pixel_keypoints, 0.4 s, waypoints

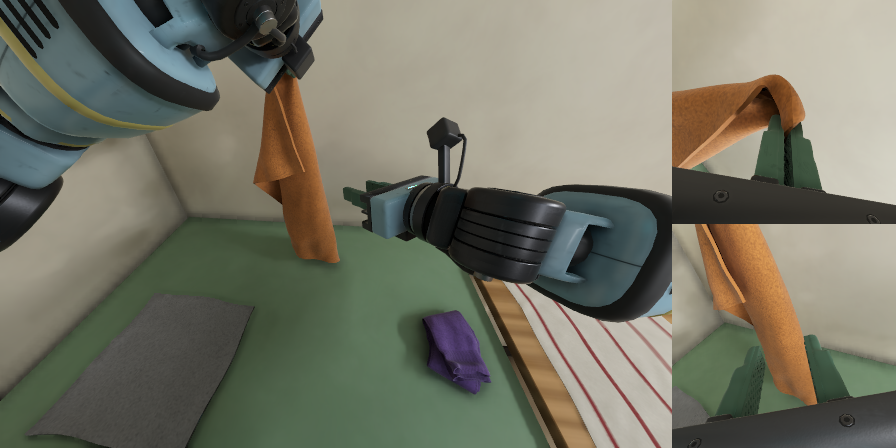R 42 -55 370, -51 -30 81, 85 -31 42, 36. L -68 -251 354, 2 -31 95, 67 -70 -24, 3. Base. Head 0 38. Camera 1323, 0 -79 -62

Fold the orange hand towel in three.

R580440602502441522523427548 L434202499460255501453270498
